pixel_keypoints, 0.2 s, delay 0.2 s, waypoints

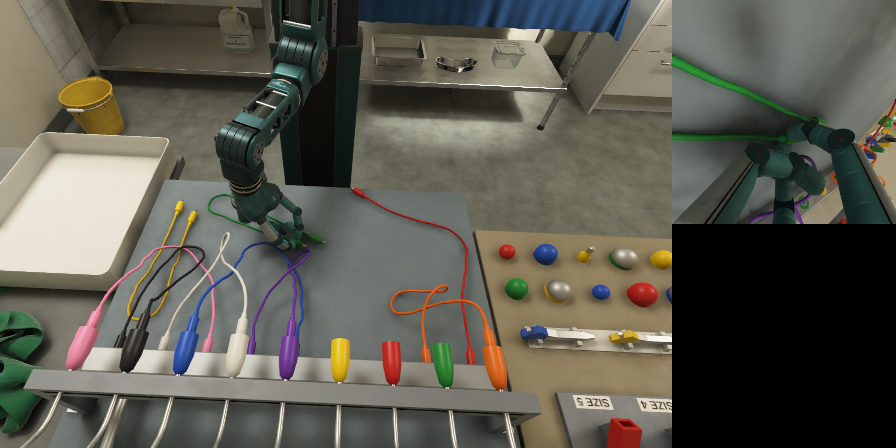R -96 34 802, 52 69 51, 76 -10 -64, 21, tips 0 29 106, 11 7 149, -12 7 150. Base. Camera 1526, 3 -61 -79

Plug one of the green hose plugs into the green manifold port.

R419456488448519487460517491t500500501i479488484m521488486 B501500500
